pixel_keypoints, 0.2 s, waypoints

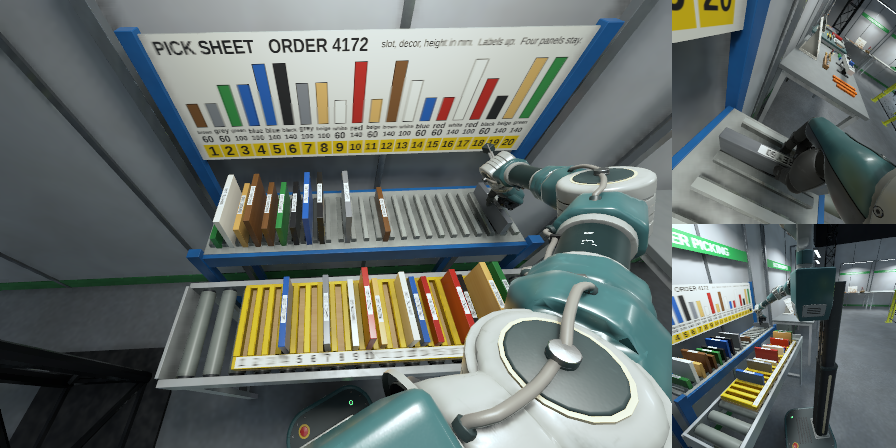R 537 -72 832, -1 47 88, 100 -3 3, 3, tips 14 33 124, 17 59 125, 6 44 71, -10 40 63, -21 39 57. Base. Head -26 52. Camera 1581, 0 -61 -79

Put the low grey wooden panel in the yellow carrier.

R683429451656464458660464458t507538480i506464478m500500497r500500497l500501499 E501499
